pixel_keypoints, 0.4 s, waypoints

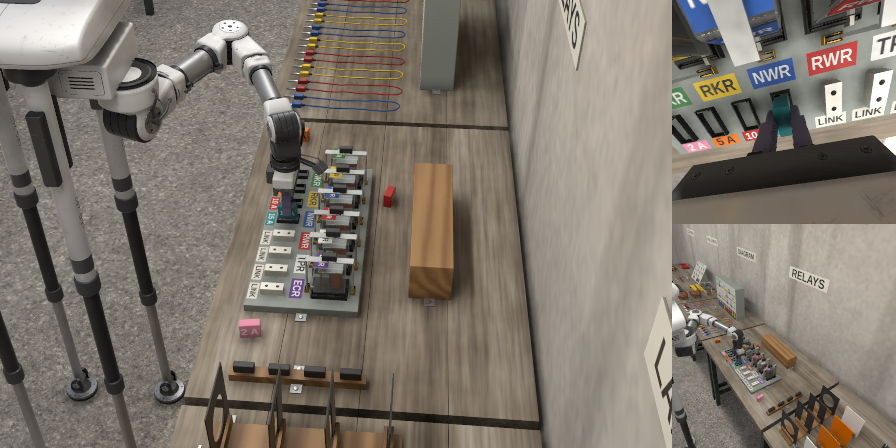R -113 -39 2041, 1 78 62, -10 62 -78, 19. Base. Camera 1312, -1 -78 -63

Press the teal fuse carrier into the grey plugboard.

R450424507453481503451488510 B500500500
